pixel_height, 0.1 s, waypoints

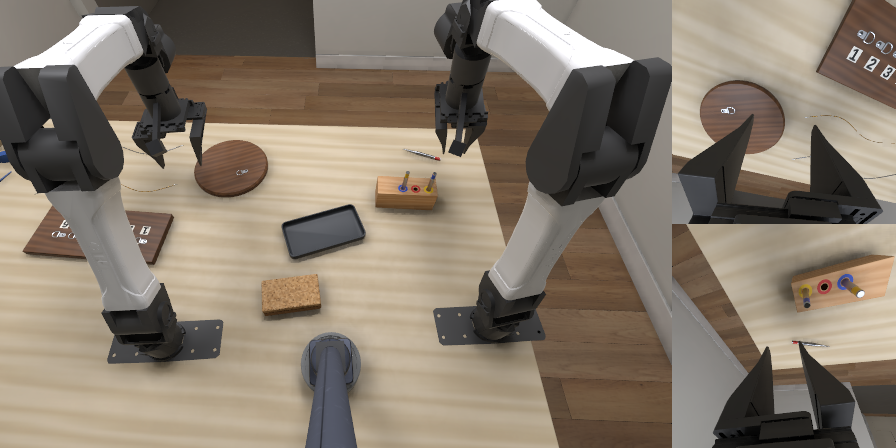R 239 485 478, 16 98 12, -98 14 12, 37. L -326 520 474, 0 100 -5, -99 0 -10, 75. Camera 631, 0 85 53, 100 0 0

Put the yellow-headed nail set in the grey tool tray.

R451148156513507493491
